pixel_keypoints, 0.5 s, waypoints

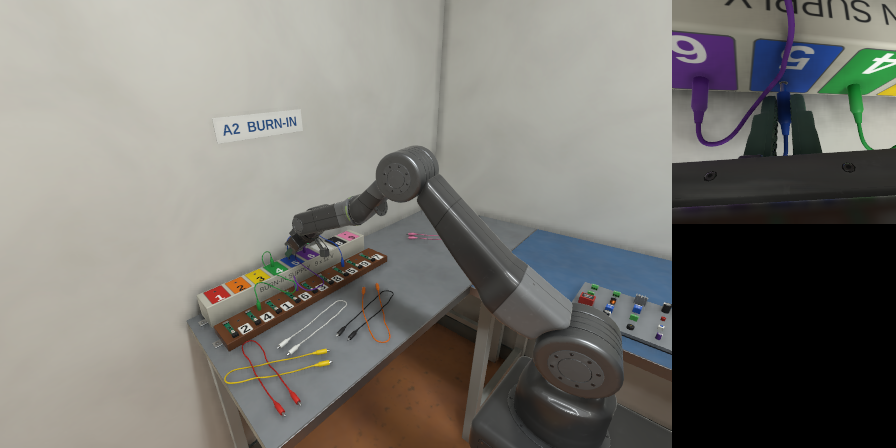R -162 101 1077, -53 53 66, -55 38 -74, 11. Base. Camera 1406, -7 -92 -39

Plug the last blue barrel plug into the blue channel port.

R470522507457546503453550510 B500500500
